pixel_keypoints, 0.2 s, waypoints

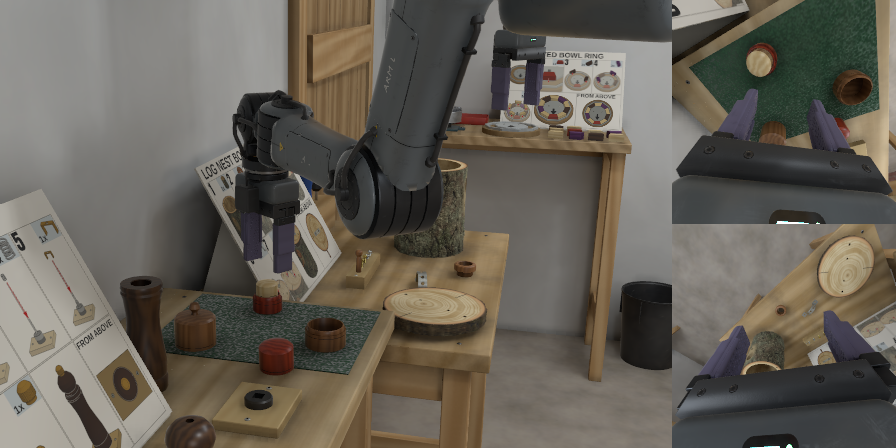R 321 -220 1489, -2 96 27, -69 18 -70, 94. L -102 50 1241, -1 96 28, 66 22 -72, 64. Base. Camera 487, 1 -96 -27

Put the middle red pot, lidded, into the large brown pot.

R683212500695311500660319500 L432452466451585465416562467 B500500500
